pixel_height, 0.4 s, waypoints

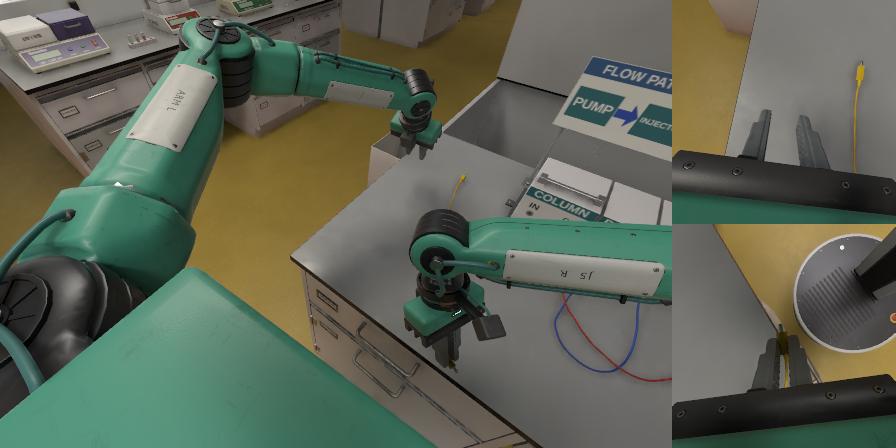R 176 497 159, 20 91 -37, -88 0 -47, 10. L 211 472 667, 25 91 34, 80 0 -60, 28. Base. Camera 573, 0 75 66, 100 0 0

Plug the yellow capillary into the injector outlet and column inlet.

R495385076500465500490 L440164077500482500500 B500500500
